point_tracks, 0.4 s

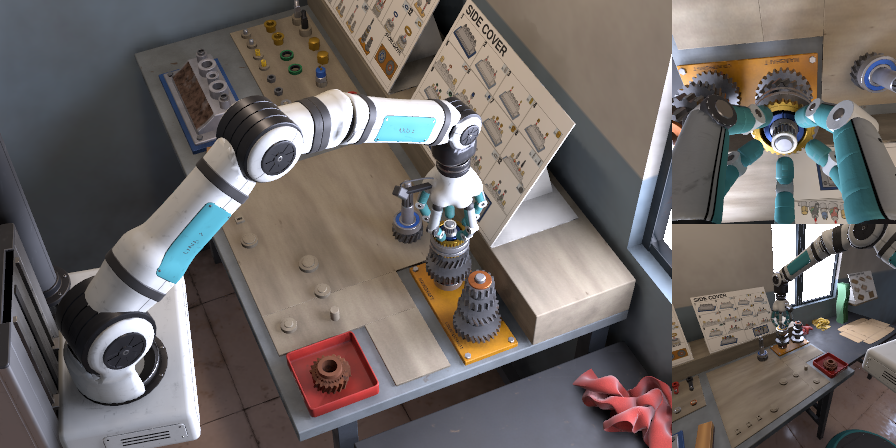R 213 0 1924, 5 67 74, 60 -61 52, 44, tips 0 -30 146, 28 -8 147, 17 24 147, -17 25 147, -27 -8 146. Base. Camera 2407, -6 -68 -74
0: (451.6, 177.5, 1.835)
1: (440.0, 233.9, 1.907)
2: (459.0, 212.7, 1.940)
3: (0.000, -0.030, 0.146)
4: (0.028, -0.008, 0.147)
5: (0.017, 0.024, 0.147)
6: (-0.017, 0.025, 0.147)
7: (-0.027, -0.008, 0.146)
base: (0.000, 0.000, 0.000)

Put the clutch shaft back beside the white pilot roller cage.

0: (442.1, 151.0, 1.823)
1: (430.8, 208.9, 1.895)
2: (450.2, 187.9, 1.928)
4: (0.029, -0.009, 0.147)
5: (0.018, 0.025, 0.147)
6: (-0.018, 0.025, 0.146)
7: (-0.028, -0.009, 0.146)
